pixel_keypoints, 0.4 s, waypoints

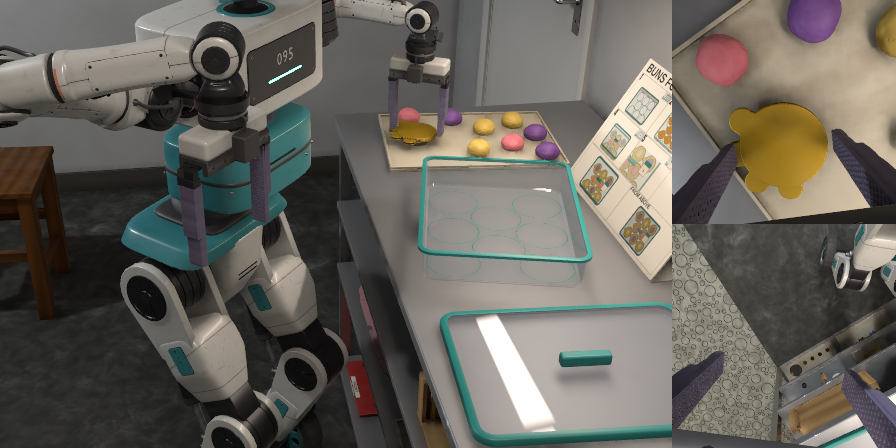R -144 13 1255, 0 87 49, 53 -42 74, 128. L 188 -227 2137, -1 87 50, 93 19 -32, 103. Base. Camera 901, 0 -87 -49

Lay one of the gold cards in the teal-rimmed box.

R389394500 L582280500601358501556347499 B500500500
